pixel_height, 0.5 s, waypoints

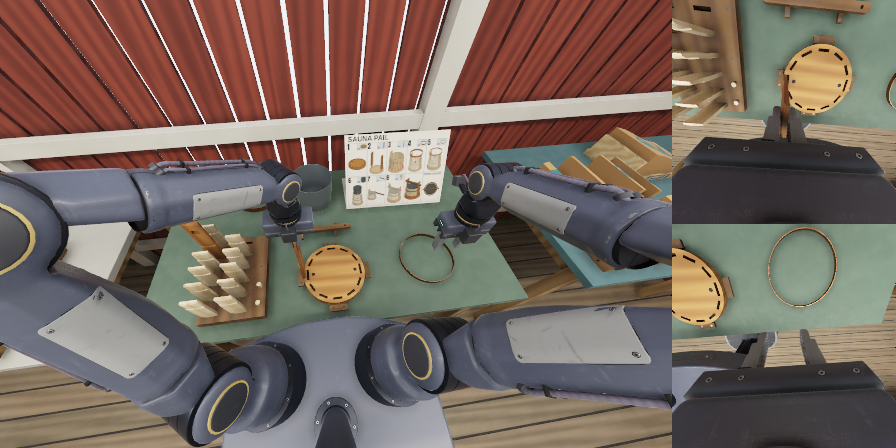R 290 512 294, 0 100 0, 99 0 13, 45. L -110 519 302, 0 100 0, 99 0 12, 9. Base. Camera 771, 0 82 57, 100 0 0

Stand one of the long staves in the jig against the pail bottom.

R446243259500500500500 L297243246500499500491 B500500500
